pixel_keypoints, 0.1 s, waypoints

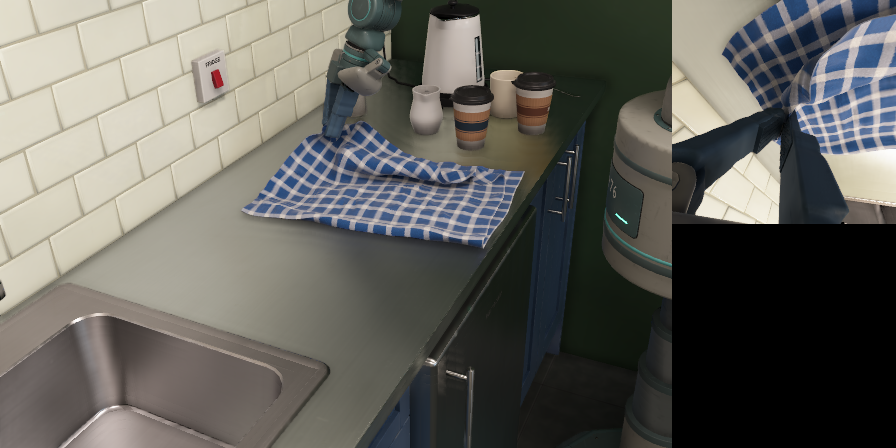R -7 -187 1488, -32 84 43, 41 53 -74, 2. Camera 1564, -5 -87 -48

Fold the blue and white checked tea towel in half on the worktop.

R512281512491361510495366513
